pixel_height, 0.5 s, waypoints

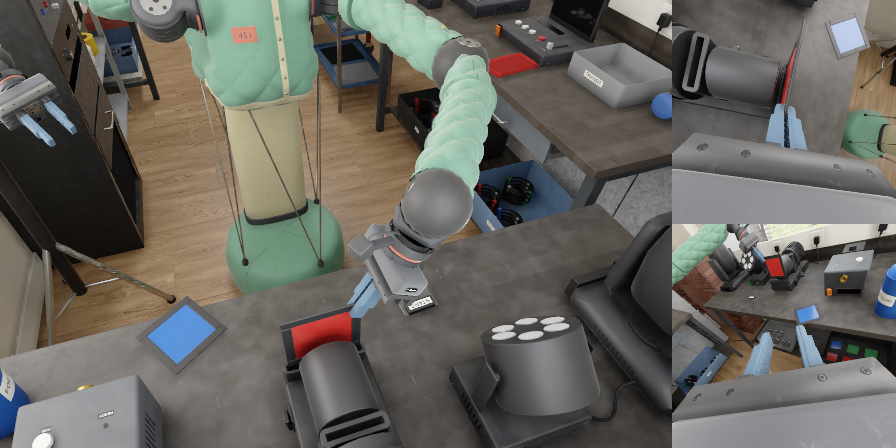R -536 501 735, 74 38 -56, -63 10 -77, 34. L 23 582 390, -47 87 -15, -31 0 95, 3. Camera 788, -1 72 70, 100 2 0

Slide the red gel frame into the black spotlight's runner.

R058132287 L357315183500500501497
